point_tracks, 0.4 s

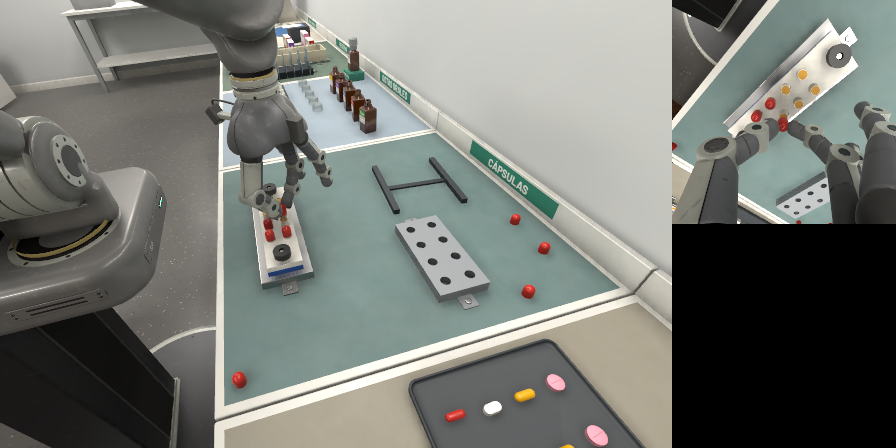R -92 -38 543, 6 76 65, 51 -59 63, 9, tips 0 -18 175, 30 94 176, 0 14 178, -30 95 176. Base. Camera 407, -6 -76 -65
0: (265.1, 132.6, 0.465)
1: (274.4, 205.0, 0.534)
2: (285.0, 195.6, 0.552)
3: (0.000, -0.018, 0.175)
4: (0.030, 0.094, 0.176)
5: (0.000, 0.014, 0.178)
6: (-0.030, 0.095, 0.176)
base: (0.000, 0.000, 0.000)

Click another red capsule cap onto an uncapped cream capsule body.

0: (267.8, 141.1, 0.474)
1: (278.1, 209.7, 0.546)
2: (285.4, 203.2, 0.559)
3: (0.000, -0.010, 0.172)
4: (0.030, 0.094, 0.177)
5: (0.000, 0.001, 0.172)
